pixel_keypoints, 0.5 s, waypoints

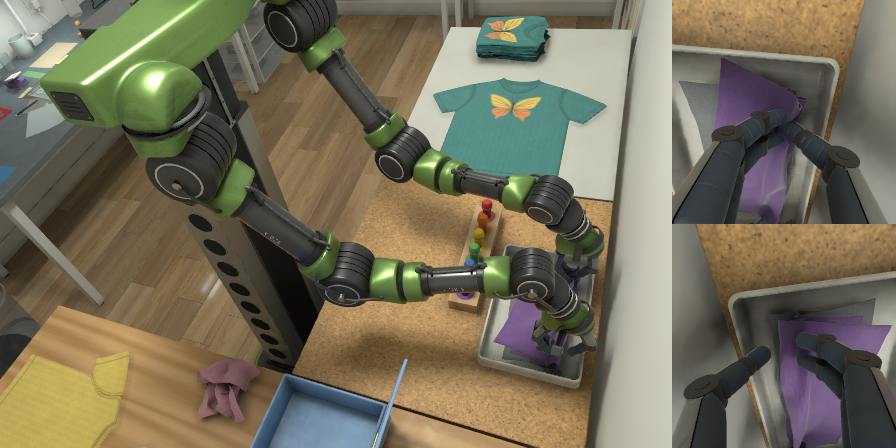R 452 248 1085, 19 65 74, -90 -19 40, 25, tips 0 -22 145, 12 20 147, -12 20 146. L 517 110 1183, 19 64 74, 90 18 -39, 0, tips 0 7 147, 12 -6 148, -12 -6 148. Camera 1096, -20 -65 -73

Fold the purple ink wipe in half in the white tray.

R729636500736688499708677501t500500500i500500500 L747528502t500485493i500512494m500511495
